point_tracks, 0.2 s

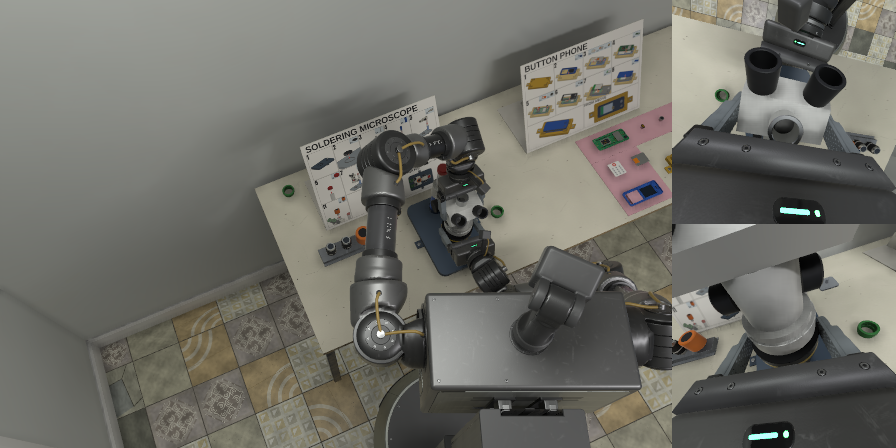R 348 10 1732, -26 -62 74, 95 -29 9, 87. L 339 -43 1638, 17 68 71, -93 35 -11, 98. Base. Camera 1704, -6 -43 -90
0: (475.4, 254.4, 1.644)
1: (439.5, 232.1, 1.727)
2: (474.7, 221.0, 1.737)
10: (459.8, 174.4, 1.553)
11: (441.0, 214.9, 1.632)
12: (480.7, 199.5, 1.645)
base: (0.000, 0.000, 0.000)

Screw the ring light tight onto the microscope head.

0: (486.1, 248.6, 1.649)
1: (443.3, 235.3, 1.721)
2: (471.7, 215.8, 1.742)
10: (460.3, 173.7, 1.550)
11: (443.8, 213.4, 1.630)
12: (479.0, 199.8, 1.641)
